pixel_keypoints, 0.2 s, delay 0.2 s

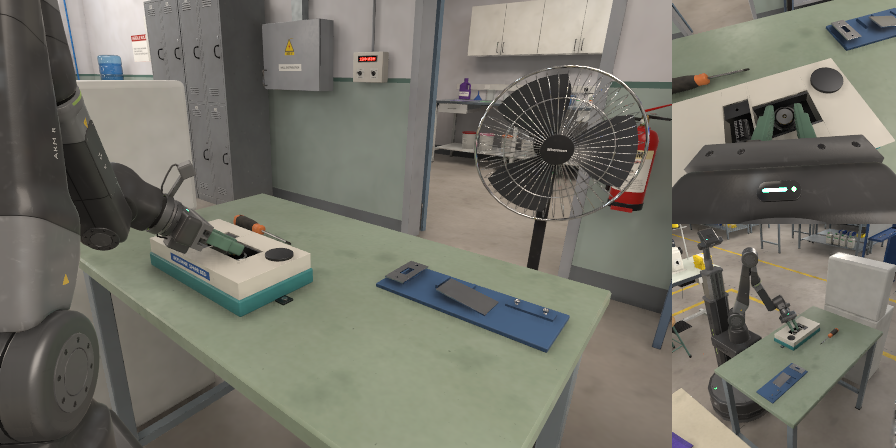R -194 39 790, 68 39 62, 55 28 -79, 28. Base. Camera 371, 1 -94 -33

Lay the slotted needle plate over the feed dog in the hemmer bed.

R338488497391519502402533493 B500500500
